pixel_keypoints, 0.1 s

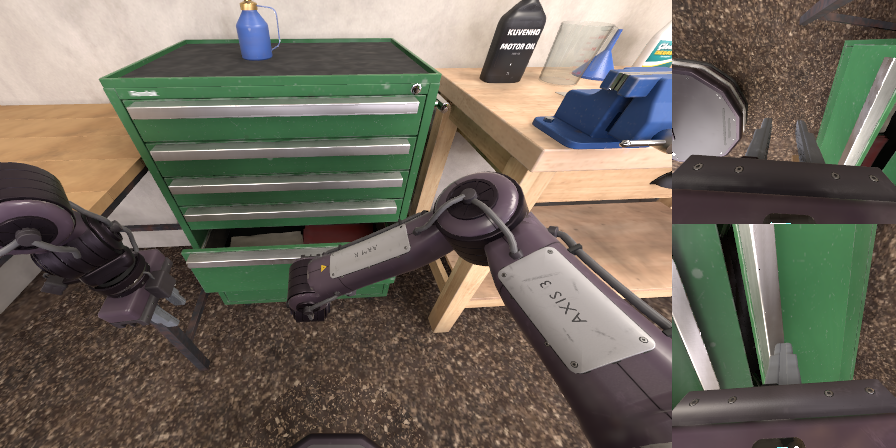R -64 111 711, -7 -21 97, 3 98 22, 0. L -302 161 483, 9 65 76, -8 -75 65, 30. Base. Head 0 43. Camera 1109, 0 -73 -68

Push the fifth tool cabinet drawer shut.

R475579527476546521476555522 L294580500 B500500500
